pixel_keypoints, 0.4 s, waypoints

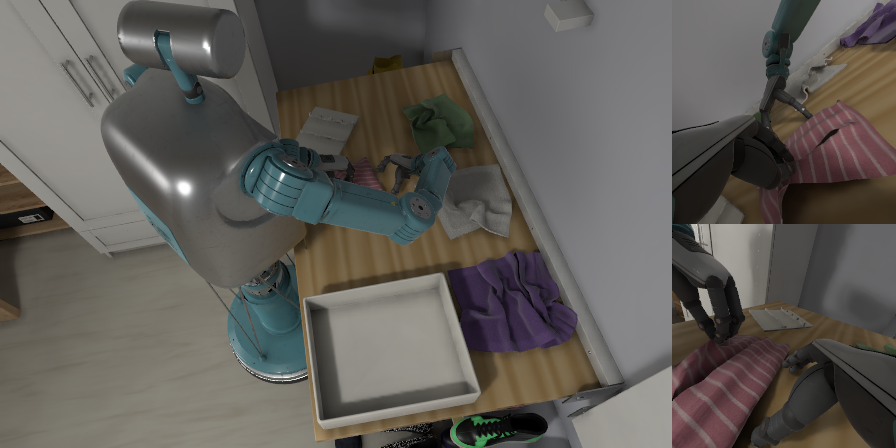R 155 -130 1397, -39 60 70, -32 -80 51, 91, tips 15 -6 124, 21 100 126, 4 100 125. L 24 -123 1368, 29 50 82, -90 43 5, 0, tips 15 -44 122, 20 -58 124, 4 -55 124. Base. Camera 1915, -11 -54 -84

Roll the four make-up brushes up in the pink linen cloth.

R568395501555454502544418499t500501500i500500500m500499500 L496398496507436496513431496t503481491i500514495m500505498 B500500500
